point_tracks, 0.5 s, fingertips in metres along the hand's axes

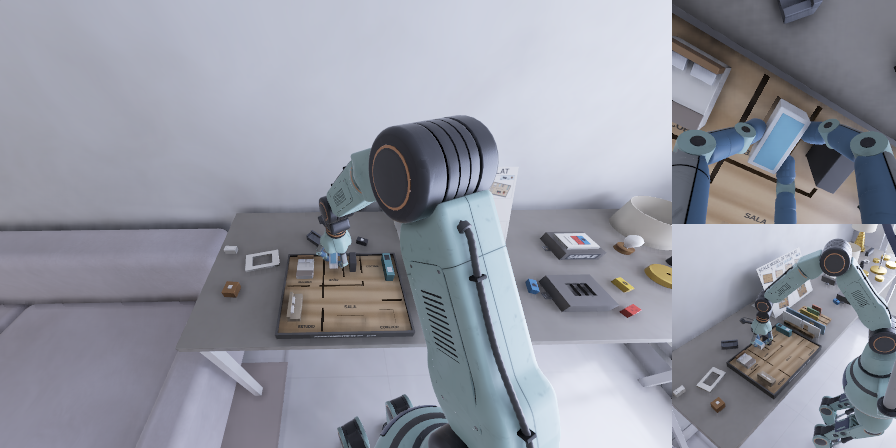R -2 117 777, -1 64 77, 100 -2 3, 33, tips 0 -26 147, 20 13 145, -19 13 145. Base. Camera 692, 0 -72 -69
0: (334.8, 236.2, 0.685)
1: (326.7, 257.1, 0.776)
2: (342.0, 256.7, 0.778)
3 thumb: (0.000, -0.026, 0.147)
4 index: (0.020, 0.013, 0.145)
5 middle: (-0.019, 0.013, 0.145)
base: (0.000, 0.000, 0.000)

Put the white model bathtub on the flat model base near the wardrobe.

0: (333.6, 241.9, 0.698)
1: (327.9, 261.8, 0.790)
2: (338.5, 261.7, 0.791)
3 thumb: (0.000, -0.015, 0.144)
4 index: (0.020, 0.008, 0.144)
5 middle: (-0.020, 0.006, 0.144)
